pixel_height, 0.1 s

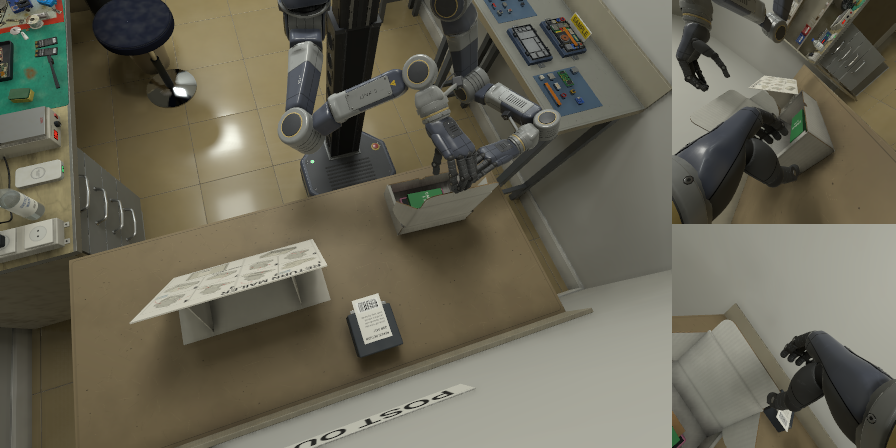R 286 672 370, 7 89 -45, 61 -39 -69, 61, tips 15 9 125, 21 84 126, 4 85 125, -12 85 122, -28 87 110. L 444 893 501, -37 85 -38, 85 47 23, 50, tips 15 -14 124, 21 -80 126, 4 -80 125, -13 -80 122, -27 -82 109. Base. Camera 983, 3 94 35, 100 -3 0

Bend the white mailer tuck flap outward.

R460182310515524491500i500499500m500500500r500500500 L470173090t500500500i500500500m500500500r500500500l500500500 B500500500
